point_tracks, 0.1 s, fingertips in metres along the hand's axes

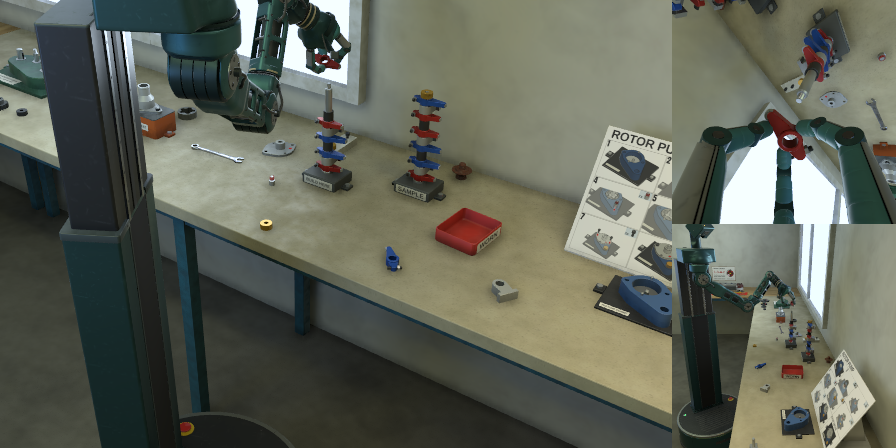R -21 -401 1954, 18 41 89, -98 1 19, 31, tips 0 -23 151, 22 13 151, -20 11 151. Base. Camera 1037, 2 -85 -53
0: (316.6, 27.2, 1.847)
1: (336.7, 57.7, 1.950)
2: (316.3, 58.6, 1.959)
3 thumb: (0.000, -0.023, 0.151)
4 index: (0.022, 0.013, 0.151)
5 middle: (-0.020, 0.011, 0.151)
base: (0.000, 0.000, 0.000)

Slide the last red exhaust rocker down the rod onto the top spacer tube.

0: (318.4, 24.9, 1.850)
1: (334.2, 58.5, 1.951)
2: (319.9, 59.0, 1.957)
3 thumb: (0.001, -0.023, 0.150)
4 index: (0.006, 0.010, 0.145)
5 middle: (-0.008, 0.011, 0.147)
